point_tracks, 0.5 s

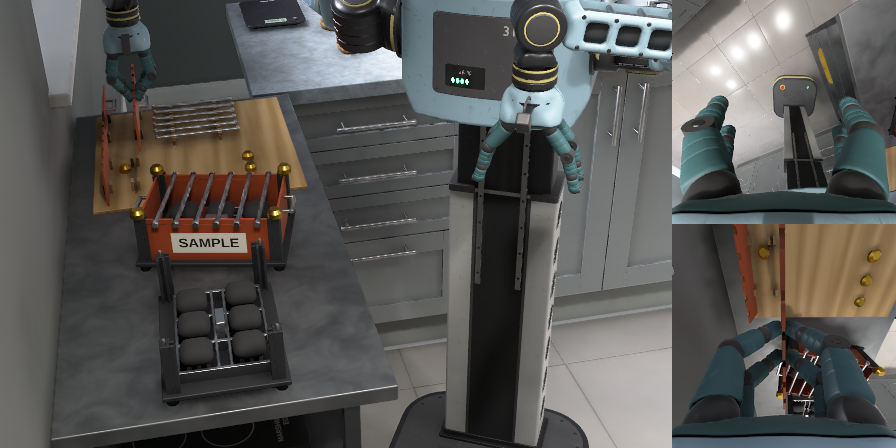R -377 -250 1863, 3 85 53, 98 -12 14, 0, tips 19 -7 129, 19 6 131, -19 7 130, -19 -7 131. L 267 -72 1389, 4 86 52, -94 -14 30, 112, tips 19 66 131, 19 -66 131, -19 -66 131, -19 66 131. Base. Camera 960, -4 -86 -51
0: (123.8, 28.0, 1.800)
1: (127.5, 89.8, 1.861)
2: (138.3, 88.7, 1.864)
3: (0.019, -0.007, 0.129)
4: (0.019, 0.006, 0.131)
5: (-0.019, 0.007, 0.130)
6: (-0.019, -0.007, 0.131)
10: (532.4, 91.9, 1.327)
11: (480.4, 165.9, 1.409)
12: (575.3, 177.3, 1.369)
13: (0.019, 0.066, 0.131)
14: (0.019, -0.066, 0.131)
15: (-0.019, -0.066, 0.131)
16: (-0.019, 0.066, 0.131)
base: (0.000, 0.000, 0.000)

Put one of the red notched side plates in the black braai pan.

0: (148.3, 37.3, 1.684)
1: (151.8, 103.0, 1.746)
2: (163.3, 101.7, 1.748)
3: (0.019, 0.014, 0.116)
4: (0.019, -0.027, 0.107)
5: (-0.019, -0.027, 0.106)
6: (-0.019, 0.027, 0.106)
10: (532.8, 91.9, 1.327)
11: (480.6, 165.9, 1.409)
12: (575.5, 177.3, 1.370)
